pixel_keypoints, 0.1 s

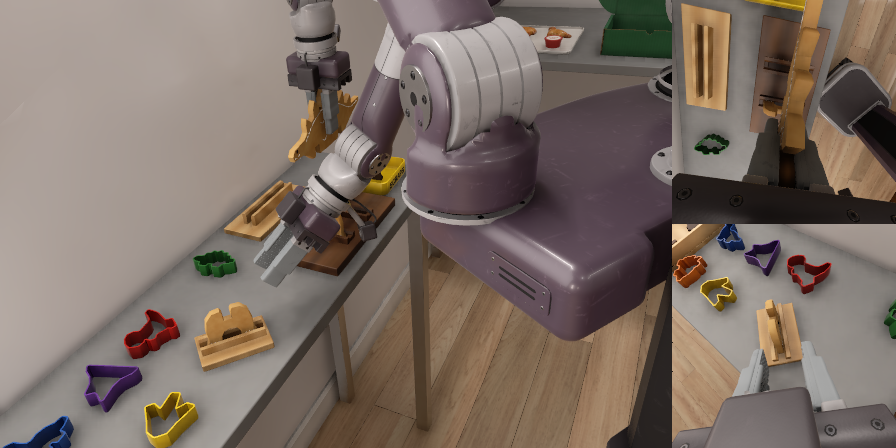R -99 65 873, -62 76 19, -34 -48 81, 36. L -18 -172 1015, 10 83 55, 88 19 -44, 15. Base. Camera 630, -10 -83 -54

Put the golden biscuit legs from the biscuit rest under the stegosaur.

R471494493427604491417572491 L480248500496351501481348499 B500500500
